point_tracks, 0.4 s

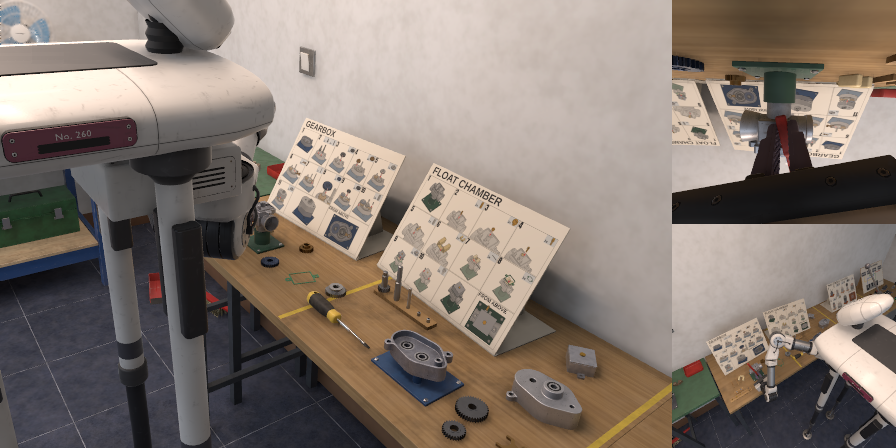R -240 -9 1569, 80 2 60, -60 -12 79, 11. Base. Camera 753, 6 -90 -43
0: (202.6, 218.5, 1.496)
1: (247.5, 220.4, 1.556)
2: (242.0, 219.0, 1.581)
base: (0.000, 0.000, 0.000)

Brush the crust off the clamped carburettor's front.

0: (207.5, 220.3, 1.490)
1: (251.5, 221.9, 1.554)
2: (247.9, 221.0, 1.570)
